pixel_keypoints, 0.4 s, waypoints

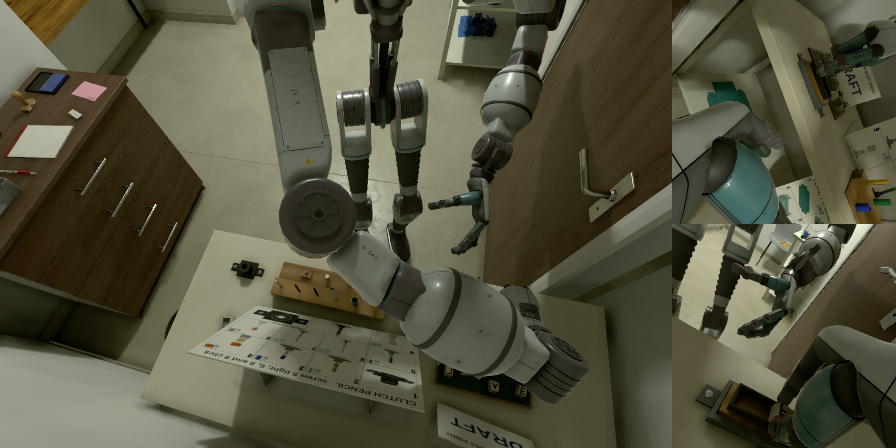R 384 213 796, 12 41 91, 30 -88 36, 5, tips 22 41 153, 24 77 156, 9 55 79. L 308 10 950, -86 50 0, -50 -86 -4, 119, tips 21 14 152, 30 -130 154, 6 -130 154. Base. Camera 890, -10 -45 -89

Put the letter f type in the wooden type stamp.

R680620503660646500663623505t500491500i499506499m500499507 L646472500t500500500i500500500m500500500 B500500500
